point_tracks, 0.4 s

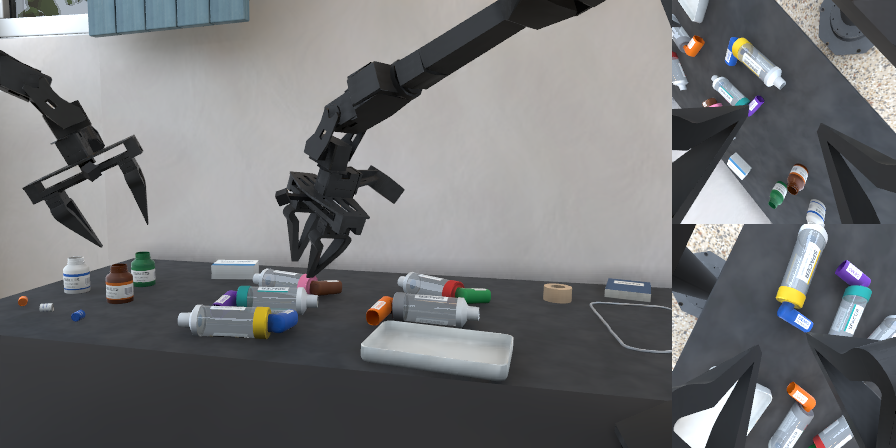R -40 51 748, -26 90 34, -49 -43 76, 44. L -294 4 751, 39 86 32, -88 46 -15, 66. Camera 1060, 1 -99 -12
0: (328.1, 178.5, 0.708)
1: (316.3, 272.1, 0.724)
2: (295.3, 249.6, 0.773)
10: (71.5, 146.7, 0.712)
11: (90.1, 240.8, 0.744)
12: (148.9, 211.8, 0.757)

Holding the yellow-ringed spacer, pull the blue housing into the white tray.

0: (298.8, 190.3, 0.762)
1: (310.6, 275.7, 0.787)
2: (272.6, 264.1, 0.811)
10: (131.1, 181.3, 0.733)
11: (147.0, 275.3, 0.736)
12: (192.1, 245.2, 0.799)
